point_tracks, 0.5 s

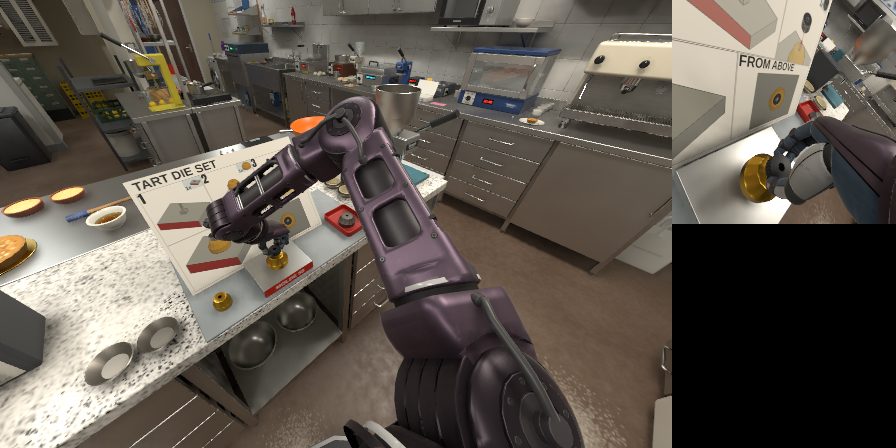R -160 66 596, 0 76 65, 45 -58 68, 22, tips 12 22 104, 21 57 105, 5 58 105, -8 35 47, -18 35 43. Base. Head -43 41. Camera 531, 0 -76 -65
0: (264.0, 211.6, 0.518)
1: (268.0, 253.7, 0.582)
2: (278.3, 243.0, 0.611)
3: (0.012, 0.022, 0.104)
4: (0.021, 0.057, 0.105)
5: (0.005, 0.058, 0.105)
6: (-0.008, 0.035, 0.047)
7: (-0.018, 0.035, 0.043)
base: (0.000, 0.000, 0.000)
head: (-0.745, 0.711)

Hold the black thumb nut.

0: (264.0, 211.6, 0.519)
1: (271.1, 256.0, 0.576)
2: (275.9, 241.2, 0.617)
3: (0.011, 0.018, 0.104)
4: (0.021, 0.062, 0.105)
5: (0.005, 0.064, 0.105)
6: (-0.008, 0.034, 0.048)
7: (-0.018, 0.034, 0.044)
